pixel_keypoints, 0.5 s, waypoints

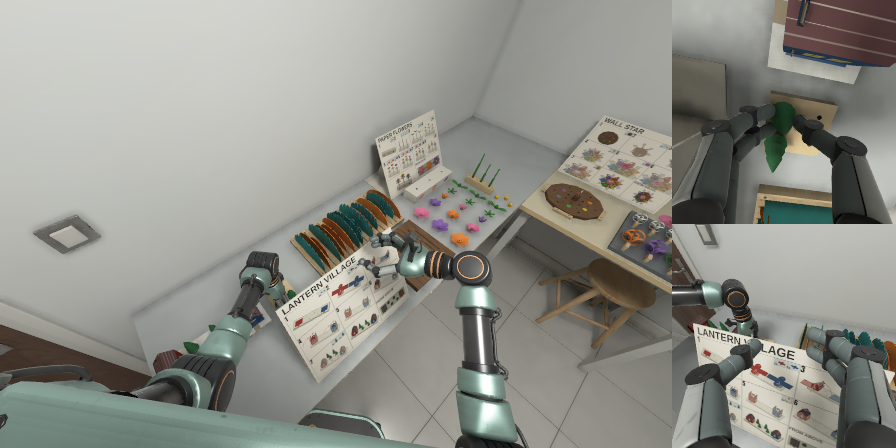R 88 72 661, -80 -10 59, 50 -67 56, 50, tips 0 -34 146, 12 33 146, -12 33 147. L -198 261 884, 0 65 76, -74 -51 43, 17, tips 0 18 145, 12 -18 146, -12 -16 147. Base. Camera 895, 0 -64 -77

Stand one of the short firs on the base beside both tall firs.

R579553500528554504538528497t500500500i500500500m500500500 L425581415431605421436612428t500492497i500505499m500507497 B500500500
